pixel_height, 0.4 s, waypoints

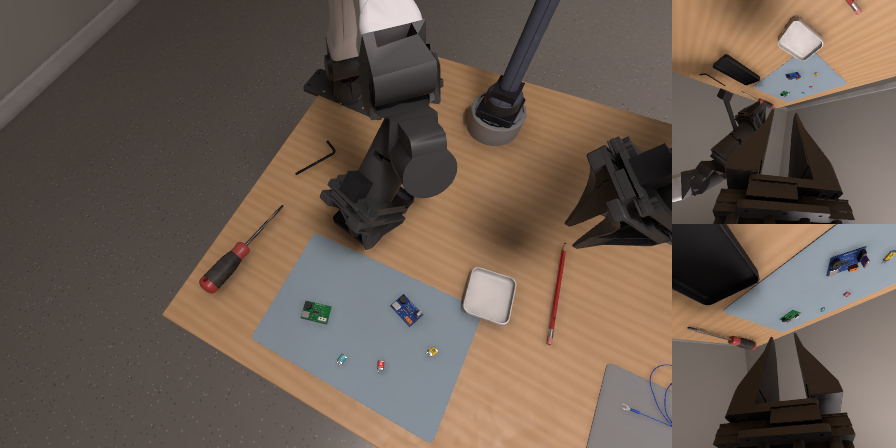R -4 527 237, -46 76 -46, 62 -9 -78, 26. L 248 430 189, -67 74 -3, 3 -1 -100, 26. Camera 625, -8 89 44, 100 9 0

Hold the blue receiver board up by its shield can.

R398281071516498503500 L577248185483541528500
